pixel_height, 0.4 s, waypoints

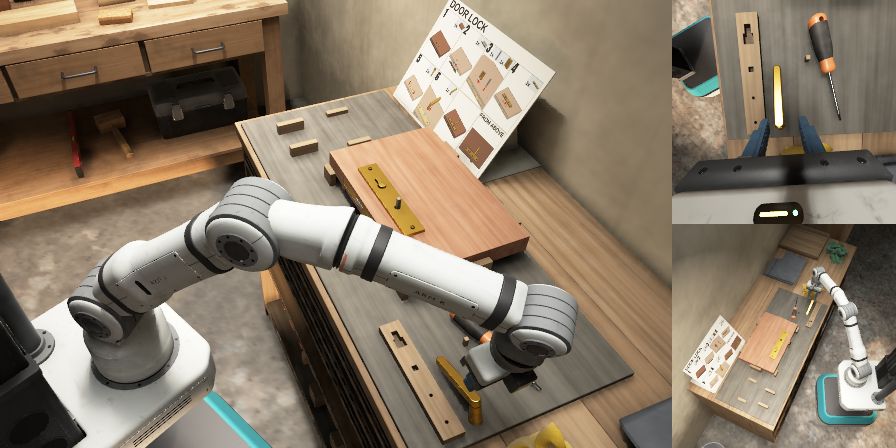R 224 774 459, -9 97 24, 91 -2 41, 40. Camera 886, 0 70 71, 100 0 0

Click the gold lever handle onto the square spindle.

R480391091507503505500
